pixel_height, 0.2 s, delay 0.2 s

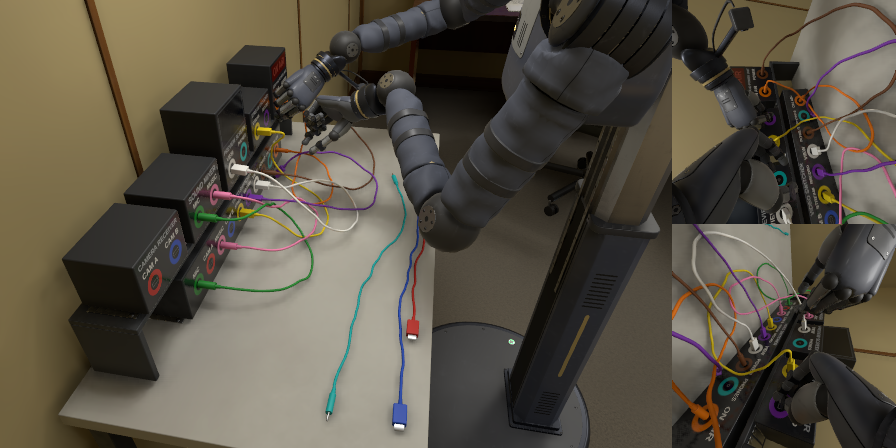R -136 506 1067, -74 65 17, -21 1 -98, 0, tips 9 46 121, 21 45 124, 6 43 69, -10 41 61, -22 40 56. L -55 502 921, -70 65 -30, 40 1 -92, 15, tips 15 -26 124, 15 -68 125, 6 -43 74, -10 -41 66, -22 -39 60. Base. Camera 673, 0 61 79, 100 0 0

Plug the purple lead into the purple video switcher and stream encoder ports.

R295119159499495500509t504484502i499519503m500500505r500500503l501498504 L310143171t500500500i500500500m500500500r500500500l500500500 B500500500
